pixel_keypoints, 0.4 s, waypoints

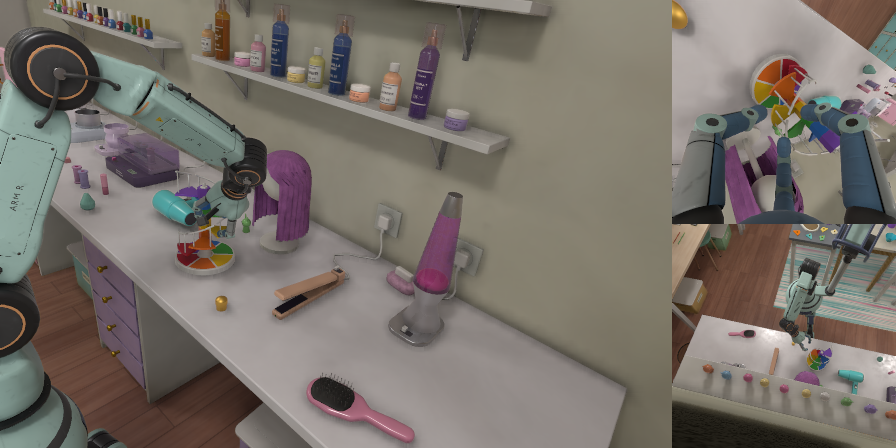R -288 -6 1040, -46 46 76, -41 -87 27, 45, tips 0 -30 146, 26 15 146, -26 15 147. Base. Camera 693, 12 -88 -46

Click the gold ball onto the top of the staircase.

R384530447384587452386545471t500500500i500500500m500500500 B500500500
